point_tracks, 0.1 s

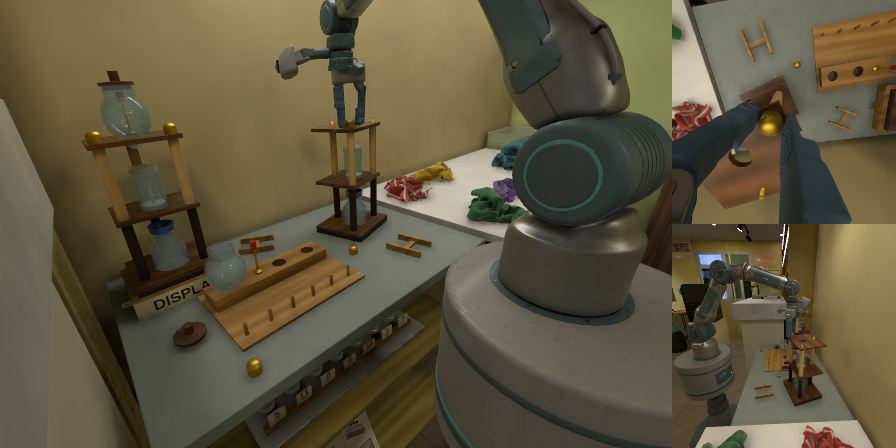R 23 -280 859, 6 91 41, -96 17 -22, 34. Base. Camera 453, -6 -91 -41
0: (340.9, 74.8, 0.809)
1: (352.5, 121.6, 0.864)
2: (334.1, 123.4, 0.853)
base: (0.000, 0.000, 0.000)

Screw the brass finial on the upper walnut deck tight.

0: (342.4, 74.9, 0.804)
1: (351.5, 121.7, 0.869)
2: (337.9, 124.1, 0.836)
